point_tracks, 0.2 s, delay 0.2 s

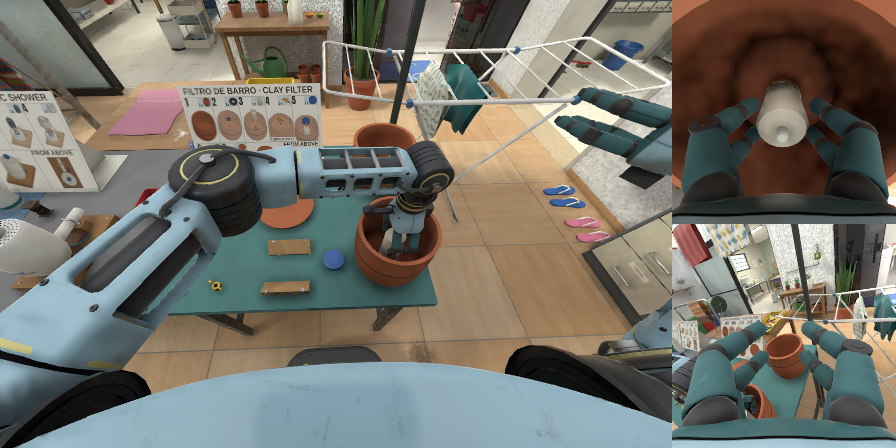R 366 -167 329, -48 -69 54, 86 -23 46, 36, tips 19 -26 131, 19 26 131, -19 26 131, -19 -26 131. L 145 34 545, 0 55 83, -5 -83 55, 50, tips 18 34 131, 19 -33 131, -19 -33 131, -19 33 131. Base. Camera 589, 0 -55 -83
0: (695.0, 151.1, 0.263)
1: (577.7, 108.8, 0.316)
2: (590.6, 109.1, 0.342)
3: (0.019, -0.026, 0.131)
4: (0.019, 0.026, 0.131)
5: (-0.019, 0.026, 0.131)
6: (-0.019, -0.026, 0.131)
10: (408.0, 206.6, 0.445)
11: (392.0, 224.7, 0.564)
12: (397.7, 249.9, 0.525)
13: (0.018, 0.034, 0.131)
14: (0.019, -0.033, 0.131)
15: (-0.019, -0.033, 0.131)
16: (-0.019, 0.033, 0.131)
base: (0.000, 0.000, 0.000)

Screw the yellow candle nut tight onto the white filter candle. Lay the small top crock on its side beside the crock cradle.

0: (695.4, 151.2, 0.263)
1: (578.0, 109.0, 0.316)
2: (590.9, 109.2, 0.342)
4: (0.019, 0.027, 0.132)
5: (-0.019, 0.027, 0.132)
6: (-0.019, -0.027, 0.132)
10: (431.6, 159.1, 0.354)
11: (412.9, 187.4, 0.476)
12: (419.2, 215.8, 0.443)
14: (0.019, -0.033, 0.132)
15: (-0.019, -0.033, 0.132)
